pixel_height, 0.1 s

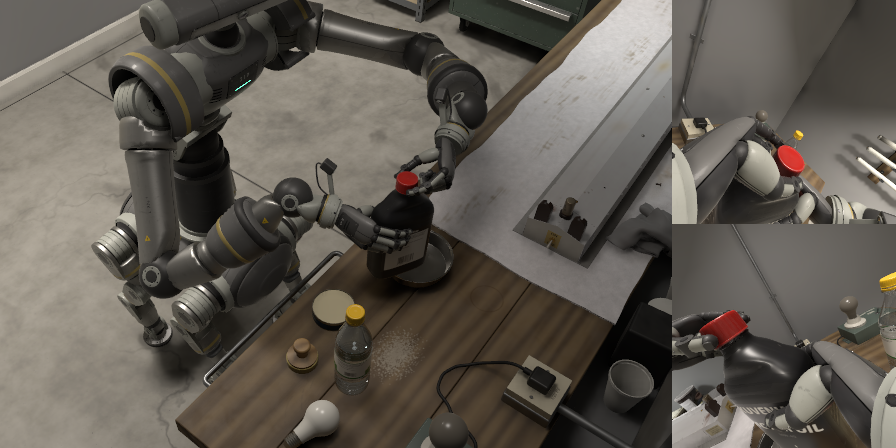R 126 923 862, 87 32 38, 41 -1 -91, 51, tips 7 6 104, 16 69 105, 3 70 105, -11 70 102, -22 70 92. L 133 830 869, -88 31 -36, -38 1 93, 21, tips 12 -16 104, 14 -61 105, 5 -37 53, -8 -36 47, -18 -35 43. Camera 1106, 1 73 68, 100 -1 0

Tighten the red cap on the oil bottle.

R397221185500500500485t505539490i501480497m501488497r500495499l500498500 L405182276500500500499t501499500i500500500m500500500r500500500l500500500
